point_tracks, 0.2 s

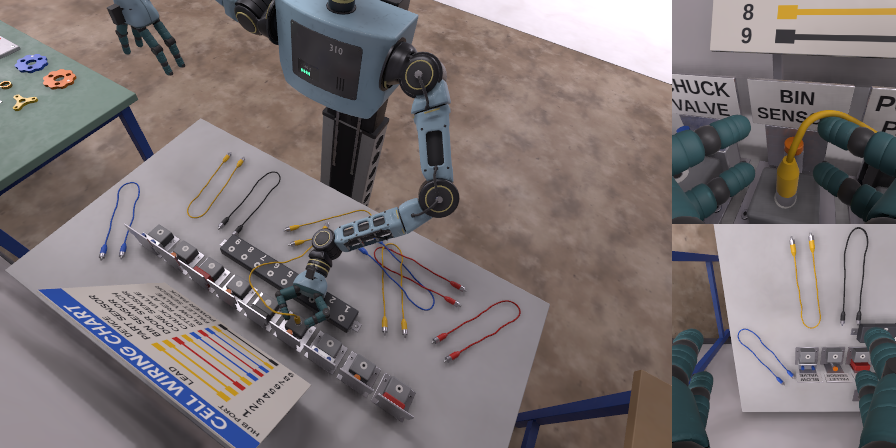R -420 -388 824, -6 54 84, 85 47 -24, 112, tips 19 -66 131, 19 66 131, -19 66 131, -19 -66 131. L -98 241 860, -34 85 -40, -94 -31 15, 40, tips 19 28 112, 19 -28 113, -19 -28 112, -19 29 113. Base. Camera 930, 6 -54 -84
0: (130.0, -1.6, 0.724)
1: (131.3, 44.0, 0.840)
2: (173.1, 64.5, 0.809)
3: (0.019, -0.066, 0.131)
4: (0.019, 0.066, 0.131)
5: (-0.019, 0.066, 0.131)
6: (-0.019, -0.066, 0.131)
10: (312.6, 278.1, 0.908)
11: (282.6, 319.4, 0.865)
12: (305.8, 328.2, 0.856)
13: (0.019, 0.028, 0.112)
14: (0.019, -0.028, 0.113)
15: (-0.019, -0.028, 0.112)
16: (-0.019, 0.029, 0.113)
base: (0.000, 0.000, 0.000)

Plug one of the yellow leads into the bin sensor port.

0: (130.0, -1.5, 0.724)
1: (131.3, 44.1, 0.840)
2: (173.1, 64.6, 0.809)
10: (312.8, 277.1, 0.910)
11: (282.8, 318.2, 0.866)
12: (306.2, 327.1, 0.857)
13: (0.019, 0.032, 0.113)
14: (0.019, -0.029, 0.113)
16: (-0.019, 0.028, 0.113)
